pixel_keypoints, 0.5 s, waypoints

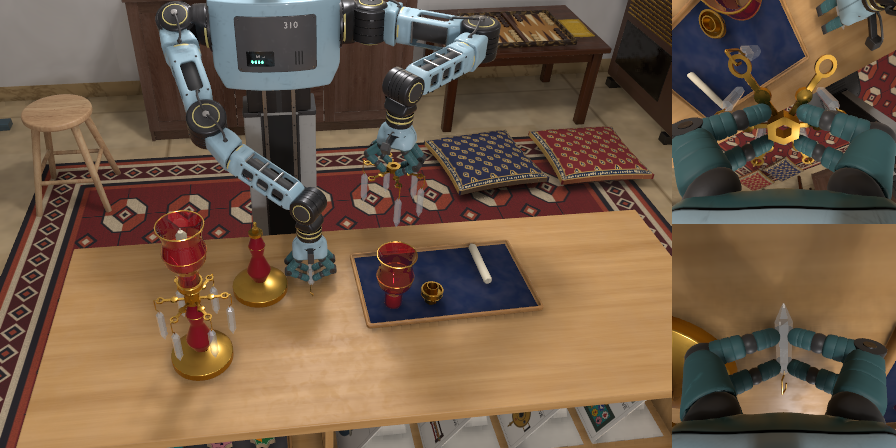R -62 133 1630, 0 79 62, 100 -5 7, 6, tips 19 -11 108, 19 11 108, -19 11 108, -19 -11 108. L 131 -118 1523, -5 77 64, -91 -29 28, 21, tips 19 18 109, 19 -19 109, -19 -18 109, -19 18 109. Base. Camera 1118, 1 -78 -62

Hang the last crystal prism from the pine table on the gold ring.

R473506487470564488477563487t500502499i500497498m500497498r500503498 L561356500550420498561424501t500491494i501512493m501512492r501488492 B500500500
